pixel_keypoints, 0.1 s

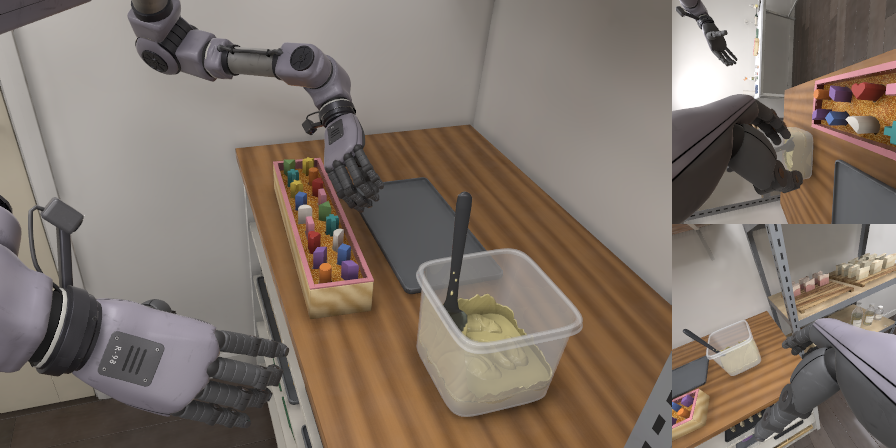R -110 109 550, 23 18 96, 91 30 -27, 96, tips 15 -12 123, 26 105 124, 5 106 125, -16 106 122, -40 102 103. L 54 -51 1013, 60 77 21, 34 -48 81, 46, tips 15 -16 125, 23 -77 126, 5 -77 126, -14 -78 122, -35 -78 109. Base. Camera 698, 3 -83 -56

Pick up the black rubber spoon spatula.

R316672499t500500500 L487386439544451432538472427t501496499i500504499m500501499r500502500l501502500 B500500500
